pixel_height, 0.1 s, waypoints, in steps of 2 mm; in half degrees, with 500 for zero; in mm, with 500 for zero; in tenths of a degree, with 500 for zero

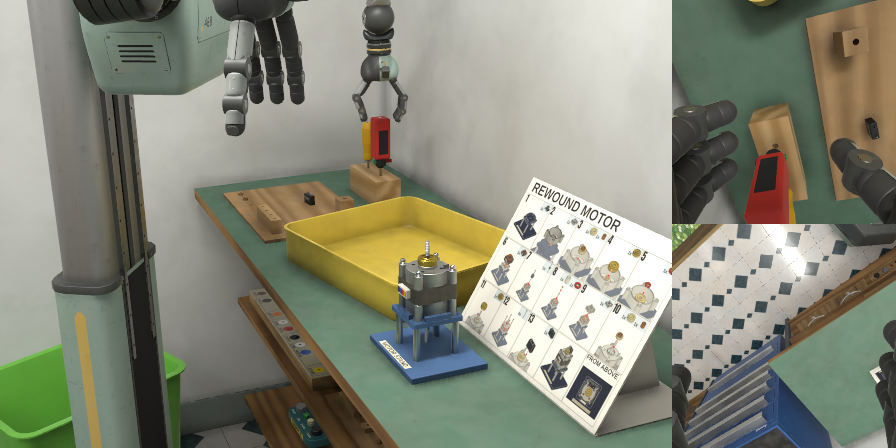R -84 178 904, 0 100 0, 20 0 98, 126, tips 0 -75 145, 23 74 147, 0 74 147, -23 74 147. L 96 468 2187, 1 100 -1, -100 1 -5, 63, tips 0 41 145, 23 -40 146, 0 -39 146, -23 -40 146. Base. Camera 1528, -1 32 95, 100 3 0

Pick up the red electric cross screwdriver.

R256102675 L378108529500476501501t500500500i500500501m500499500r500500500 B500500500
